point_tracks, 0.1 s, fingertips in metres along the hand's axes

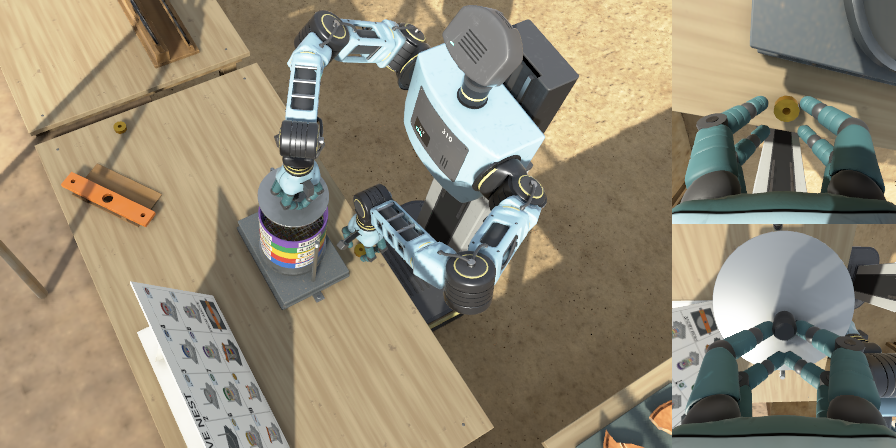R -81 -55 1348, -7 45 89, 87 -41 27, 17, tips 18 -16 130, 19 17 130, -19 5 126, -19 -5 126. L 66 56 1577, -7 47 88, -66 -68 31, 32, tips 19 24 131, 19 -24 131, -19 -24 131, -19 24 131. Base. Camera 1458, 8 -46 -88
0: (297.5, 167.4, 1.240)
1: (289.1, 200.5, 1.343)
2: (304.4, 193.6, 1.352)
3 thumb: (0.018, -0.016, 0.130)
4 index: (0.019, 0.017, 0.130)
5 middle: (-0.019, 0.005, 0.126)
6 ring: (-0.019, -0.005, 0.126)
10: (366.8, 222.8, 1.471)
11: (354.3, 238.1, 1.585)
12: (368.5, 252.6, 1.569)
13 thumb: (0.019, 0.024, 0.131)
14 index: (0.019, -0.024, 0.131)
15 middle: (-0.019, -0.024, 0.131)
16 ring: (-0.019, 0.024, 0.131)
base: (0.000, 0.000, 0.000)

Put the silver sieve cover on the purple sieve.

0: (298.7, 179.7, 1.257)
1: (293.1, 210.6, 1.361)
2: (302.0, 206.5, 1.367)
3 thumb: (0.018, 0.008, 0.118)
4 index: (0.019, -0.018, 0.109)
5 middle: (-0.019, -0.017, 0.112)
6 ring: (-0.019, 0.018, 0.111)
10: (366.8, 222.8, 1.472)
11: (354.1, 237.9, 1.586)
12: (368.3, 252.5, 1.570)
13 thumb: (0.019, 0.025, 0.130)
